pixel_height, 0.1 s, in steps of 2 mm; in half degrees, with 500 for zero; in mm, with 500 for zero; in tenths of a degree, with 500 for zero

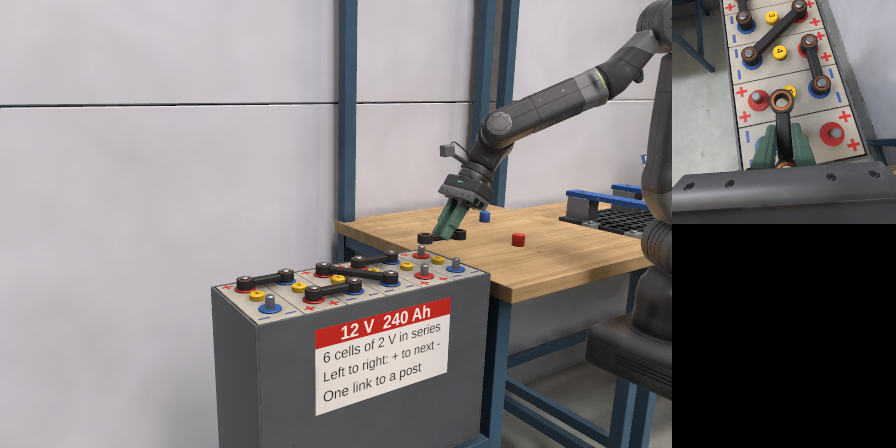R 221 282 1109, -50 84 -22, -41 0 91, 17. Base. Camera 1236, 0 23 97, 100 0 0

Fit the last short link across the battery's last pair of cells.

R441241471499489501483 B500500500
